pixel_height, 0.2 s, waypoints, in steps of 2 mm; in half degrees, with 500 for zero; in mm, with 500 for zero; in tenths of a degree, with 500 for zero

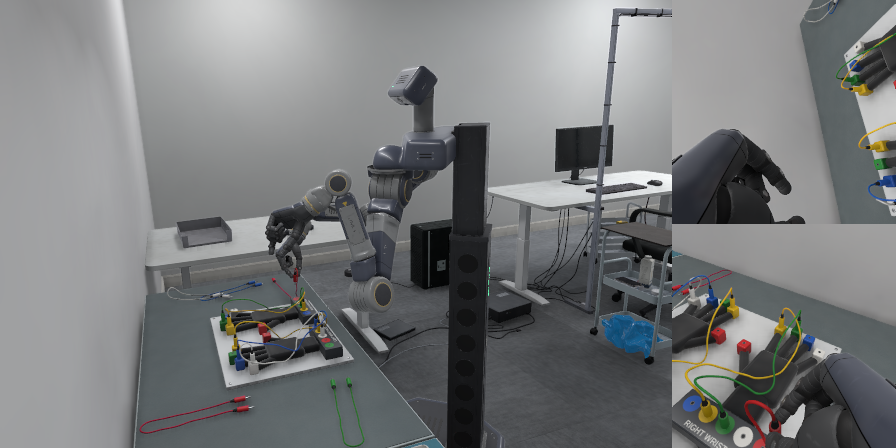R -164 565 1541, 24 87 -42, -87 0 -50, 1, tips 15 36 124, 16 58 125, 7 44 64, -10 42 57, -22 42 52. L -166 377 1199, -40 76 -50, 78 0 -63, 11, tips 15 -28 125, 15 -65 125, 6 -44 74, -10 -41 66, -21 -39 60. Base. Camera 1451, -1 25 97, 100 4 0

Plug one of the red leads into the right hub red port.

R294280432492501496499t501505498i501495499m500500500l501499500 L277250537500500500501t500501500i500500500m500500500r500500500l500500500 B500500500
